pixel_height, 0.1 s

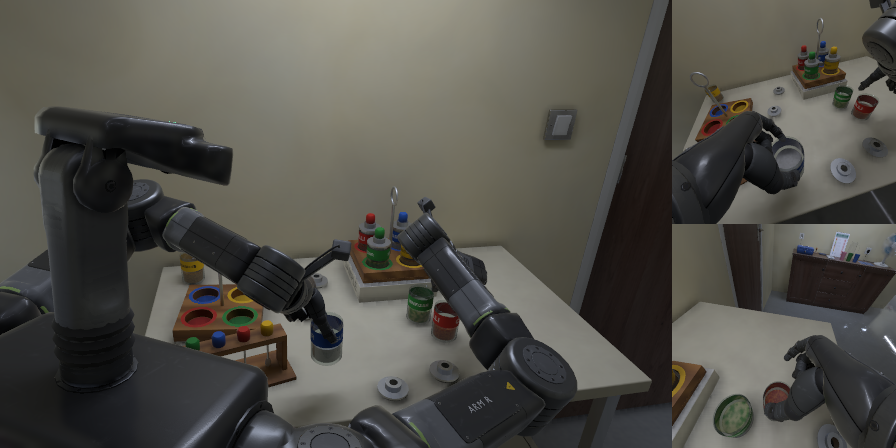R 273 528 867, 1 88 48, 100 -1 0, 50, tips 15 2 124, 16 91 125, 6 43 74, -10 40 66, -21 39 60. L -1 495 681, 45 88 12, 25 1 -97, 32, tips 15 -15 124, 16 -80 125, 6 -45 63, -10 -42 56, -22 -42 51. Base. Camera 649, 1 41 91, 100 -3 0

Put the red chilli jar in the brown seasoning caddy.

R450292113499500500499i500500500m500501500l500500500 L300307191500500500485t501479496i502520496m500500500r499499499l501501501 B500500500
